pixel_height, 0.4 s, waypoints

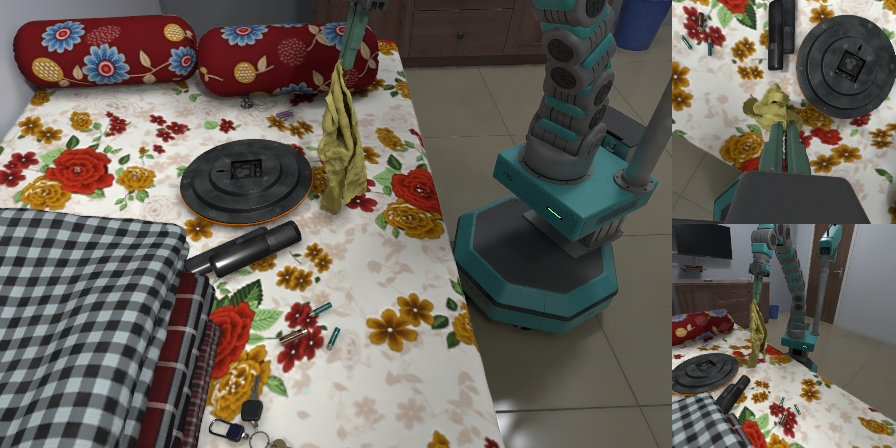R 14 421 818, -26 96 -11, -48 -3 88, 2. Camera 771, -1 70 71, 100 1 0

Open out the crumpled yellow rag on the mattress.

R347057354499500500501
